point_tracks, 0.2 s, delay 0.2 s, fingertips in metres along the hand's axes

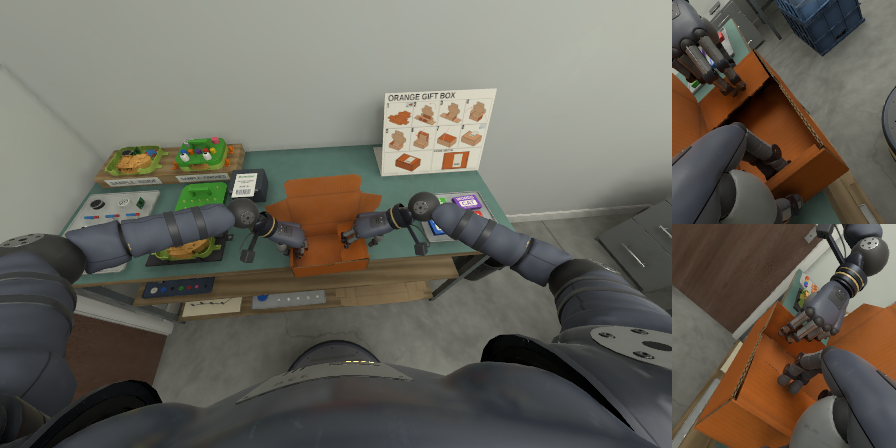R 71 60 681, -21 48 85, -97 -4 -22, 63, tips 15 8 125, 24 86 125, 6 86 125, -10 40 66, -21 39 60. L -129 93 695, -6 55 83, -100 2 -9, 4, tips 17 -35 124, 24 -55 126, 7 -53 124, -11 -44 56, -22 -41 51. Base. Head -6 56. Camera 669, 0 -56 -83
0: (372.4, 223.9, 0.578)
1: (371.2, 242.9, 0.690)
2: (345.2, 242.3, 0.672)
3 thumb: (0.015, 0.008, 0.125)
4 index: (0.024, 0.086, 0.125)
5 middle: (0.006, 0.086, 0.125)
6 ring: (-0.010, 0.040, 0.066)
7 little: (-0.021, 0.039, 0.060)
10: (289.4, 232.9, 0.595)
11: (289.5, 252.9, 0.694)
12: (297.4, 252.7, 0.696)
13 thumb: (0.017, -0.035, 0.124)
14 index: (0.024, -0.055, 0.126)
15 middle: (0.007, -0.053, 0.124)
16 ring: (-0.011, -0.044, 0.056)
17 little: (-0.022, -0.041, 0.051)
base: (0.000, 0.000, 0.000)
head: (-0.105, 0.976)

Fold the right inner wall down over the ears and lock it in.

0: (365.5, 226.1, 0.589)
1: (367.8, 243.9, 0.700)
2: (341.9, 244.2, 0.686)
3 thumb: (0.015, 0.008, 0.124)
5 middle: (0.006, 0.085, 0.125)
6 ring: (-0.010, 0.040, 0.065)
10: (289.7, 233.9, 0.598)
11: (290.5, 253.8, 0.697)
12: (297.0, 253.6, 0.699)
13 thumb: (0.016, -0.051, 0.119)
14 index: (0.023, -0.048, 0.123)
15 middle: (0.006, -0.047, 0.121)
17 little: (-0.022, -0.042, 0.050)
